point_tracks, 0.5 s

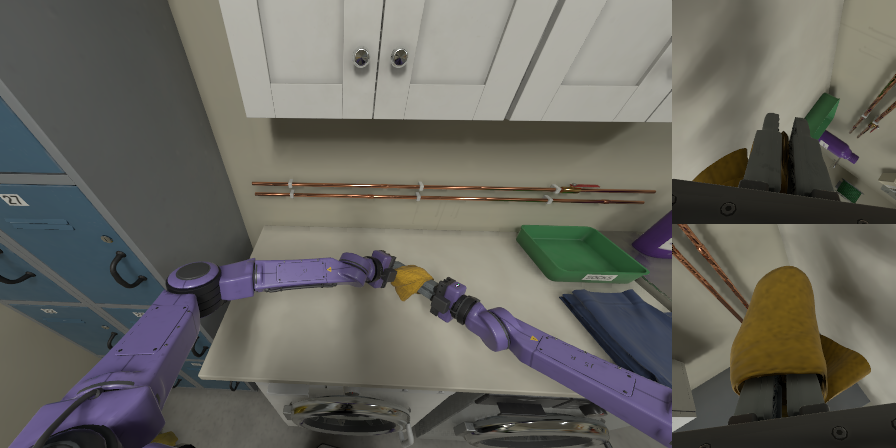R 226 160 641, -61 -33 72, -13 94 32, 12. L 193 137 694, 74 11 67, 30 -94 -18, 11. Base. Head 11 40. Camera 674, 0 -77 -64
0: (455.7, 303.8, 0.554)
1: (415.3, 274.2, 0.635)
2: (412.6, 283.6, 0.646)
10: (373.3, 268.1, 0.613)
11: (399.2, 262.5, 0.691)
12: (395.6, 271.7, 0.697)
base: (0.000, 0.000, 0.000)
head: (0.200, 0.700)

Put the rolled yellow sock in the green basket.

0: (463.4, 307.7, 0.543)
1: (421.3, 276.9, 0.624)
2: (418.4, 286.7, 0.635)
10: (372.3, 267.7, 0.615)
11: (397.9, 262.9, 0.693)
12: (395.0, 270.5, 0.698)
